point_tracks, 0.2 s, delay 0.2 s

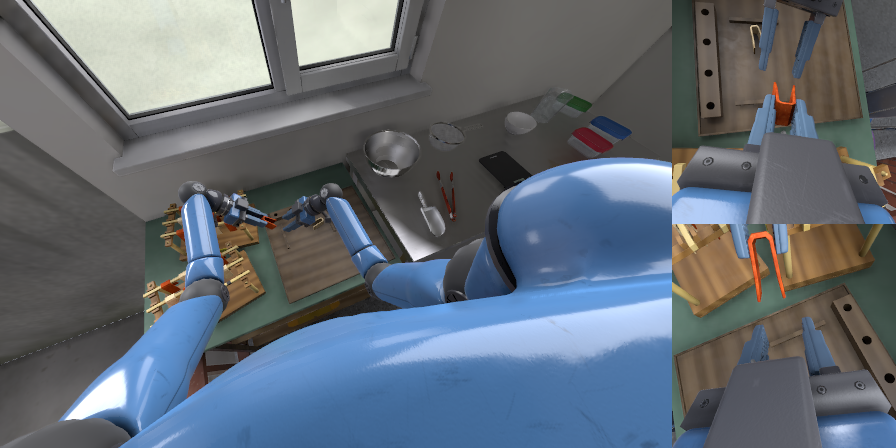R -184 -4 850, -75 42 51, -15 -86 48, 42. L -263 -13 799, 68 33 65, 15 81 -57, 22. Base. Camera 877, 0 -50 -86
0: (308.4, 207.8, 0.789)
1: (286.9, 229.2, 0.835)
2: (286.1, 215.1, 0.865)
10: (228.0, 206.5, 0.722)
11: (261.2, 224.1, 0.787)
12: (261.6, 214.6, 0.812)
base: (0.000, 0.000, 0.000)

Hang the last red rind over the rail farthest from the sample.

0: (309.0, 204.7, 0.796)
1: (296.0, 228.2, 0.864)
2: (293.1, 214.4, 0.890)
10: (222.9, 221.2, 0.671)
11: (254.3, 236.9, 0.762)
12: (252.6, 226.8, 0.781)
